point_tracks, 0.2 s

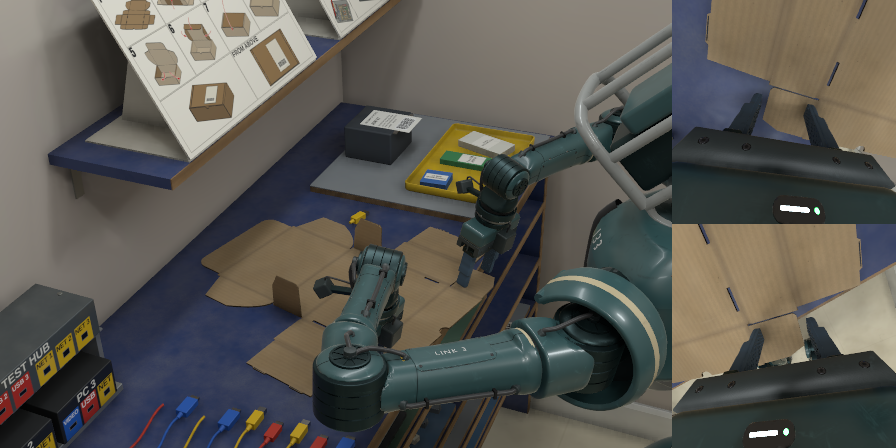R 250 86 1799, -16 79 59, 69 -34 63, 60. L 46 220 1588, -9 75 65, 57 -50 66, 59. Base. Camera 1851, -4 -85 -52
0: (491.4, 218.0, 1.727)
1: (460.8, 279.5, 1.773)
2: (488.1, 262.9, 1.824)
10: (373.2, 309.8, 1.510)
11: (377.8, 347.9, 1.614)
12: (350.2, 377.7, 1.562)
base: (0.000, 0.000, 0.000)

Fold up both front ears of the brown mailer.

0: (490.6, 221.1, 1.726)
1: (459.9, 282.5, 1.772)
2: (487.3, 265.9, 1.823)
10: (374.7, 311.1, 1.514)
11: (379.2, 348.9, 1.618)
12: (351.7, 378.7, 1.566)
